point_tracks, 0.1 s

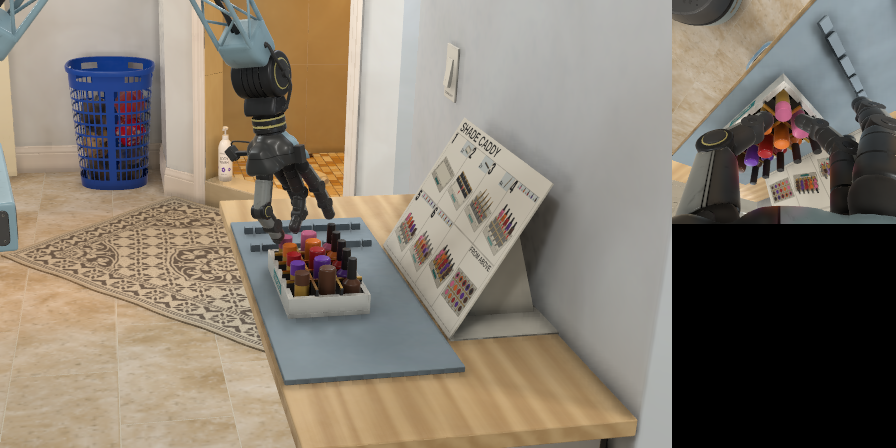R -91 3 1834, 14 95 29, 53 -32 78, 28, tips 0 -26 176, 30 96 175, 0 25 178, -30 98 175. Camera 738, 4 -94 -34
0: (274.3, 161.1, 1.799)
1: (276.9, 229.2, 1.815)
2: (292.0, 220.7, 1.852)
3: (0.000, -0.026, 0.176)
4: (0.030, 0.096, 0.175)
5: (0.000, 0.025, 0.178)
6: (-0.030, 0.098, 0.175)

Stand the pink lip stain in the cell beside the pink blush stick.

0: (282.3, 144.7, 1.777)
1: (282.5, 214.6, 1.790)
2: (299.4, 204.7, 1.836)
3: (0.000, -0.033, 0.176)
4: (0.030, 0.114, 0.165)
5: (0.000, 0.031, 0.178)
6: (-0.030, 0.119, 0.161)
